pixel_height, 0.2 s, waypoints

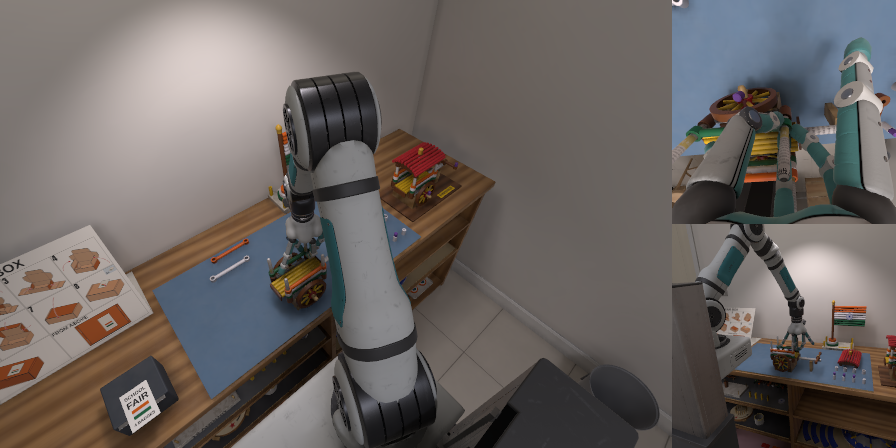R -89 768 591, -2 100 0, 93 2 -36, 14, tips 0 -14 146, 97 -32 142, 9 13 146, -9 12 146, -95 -31 143. Base. Camera 887, 0 74 67, 100 0 0

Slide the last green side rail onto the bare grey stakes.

R305250113500500500487t500501500i501500500m500500500r500499500l500500499 B500500500
